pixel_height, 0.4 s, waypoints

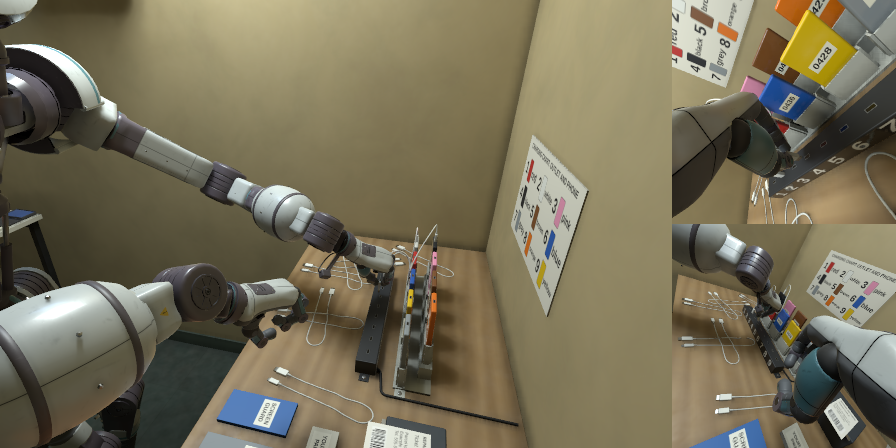R -94 518 584, 15 97 21, 79 -24 57, 9, tips 24 37 133, 26 80 135, 9 54 92. L 135 620 917, 20 87 45, -98 16 13, 0, tips 22 -47 153, 26 -69 155, 9 -56 78. Base. Camera 718, 1 44 90, 100 -2 0

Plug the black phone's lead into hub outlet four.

R282330200500500500501i500500500m500500500 L379282090501500500501t504485496i502515495m500500500 B500500500
